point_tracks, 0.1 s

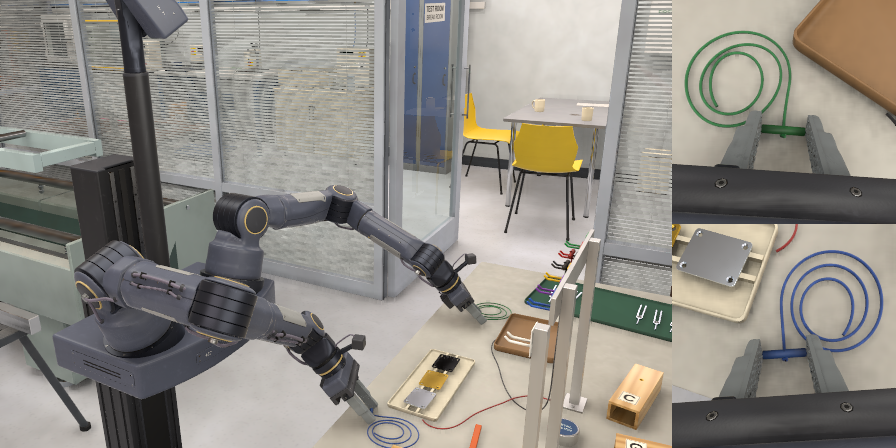R 72 392 1336, 62 76 17, -16 33 -93, 39. L 389 248 1724, 67 69 29, 7 33 -94, 39. Base. Camera 1634, -2 -94 -34
0: (333.4, 367.8, 1.316)
1: (370.4, 400.9, 1.363)
2: (367.4, 417.7, 1.308)
10: (450.8, 285.1, 1.689)
11: (480.9, 319.3, 1.696)
12: (474.8, 309.2, 1.752)
base: (0.000, 0.000, 0.000)

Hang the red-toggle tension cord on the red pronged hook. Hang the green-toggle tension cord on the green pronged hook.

0: (333.4, 359.7, 1.310)
1: (370.2, 394.7, 1.352)
2: (367.8, 408.4, 1.307)
10: (451.3, 278.4, 1.682)
11: (480.9, 312.0, 1.695)
12: (475.7, 303.6, 1.741)
